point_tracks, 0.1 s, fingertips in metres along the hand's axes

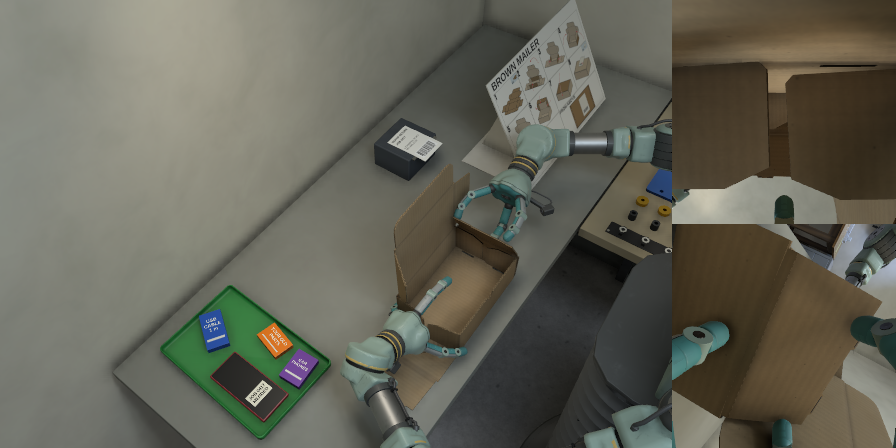R 321 17 1372, -53 82 -21, -35 -44 -83, 107, tips 0 -54 147, 54 31 147, -61 33 146. L 205 177 1325, 65 -33 69, -73 -1 68, 142, tips 0 93 139, 83 -50 137, -63 -36 149. Base. Camera 1208, -8 -63 -77
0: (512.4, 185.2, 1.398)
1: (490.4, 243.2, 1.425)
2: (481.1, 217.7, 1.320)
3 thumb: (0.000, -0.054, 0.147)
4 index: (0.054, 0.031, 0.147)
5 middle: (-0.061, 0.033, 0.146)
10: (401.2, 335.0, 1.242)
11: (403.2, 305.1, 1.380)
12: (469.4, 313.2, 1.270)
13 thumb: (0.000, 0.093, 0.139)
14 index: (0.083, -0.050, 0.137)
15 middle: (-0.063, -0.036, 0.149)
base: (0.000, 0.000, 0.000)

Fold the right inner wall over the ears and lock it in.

0: (512.3, 186.1, 1.386)
1: (489.2, 241.9, 1.430)
2: (481.9, 226.1, 1.320)
3 thumb: (0.000, -0.050, 0.147)
5 middle: (-0.058, 0.033, 0.147)
10: (401.4, 334.6, 1.243)
11: (403.3, 304.6, 1.381)
12: (469.4, 312.5, 1.270)
13 thumb: (0.000, 0.089, 0.142)
14 index: (0.077, -0.043, 0.142)
15 middle: (-0.070, -0.041, 0.146)
